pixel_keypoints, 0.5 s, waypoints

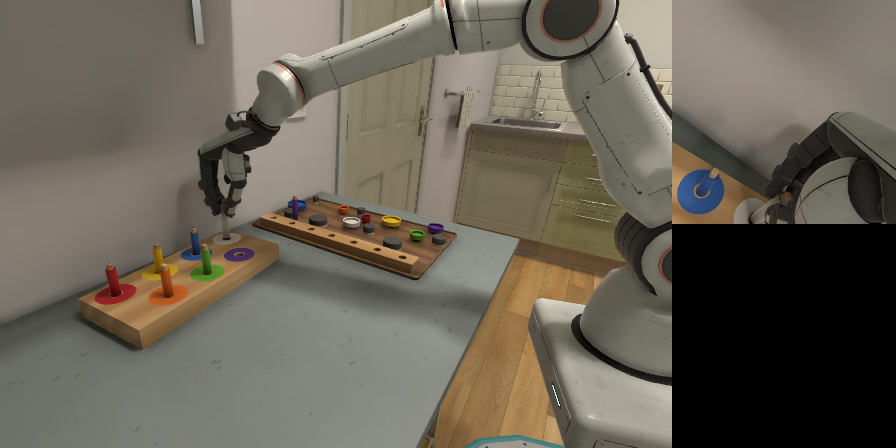R -234 -37 790, -10 91 41, -85 -29 44, 4, tips 22 54 177, 34 80 178, 9 79 178, -14 61 79, -31 59 72. Base. Camera 1248, 3 -92 -39

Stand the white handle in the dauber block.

R390410516393493516387489512t501511496i499495498m500494497r500500500l501500500 B500500500
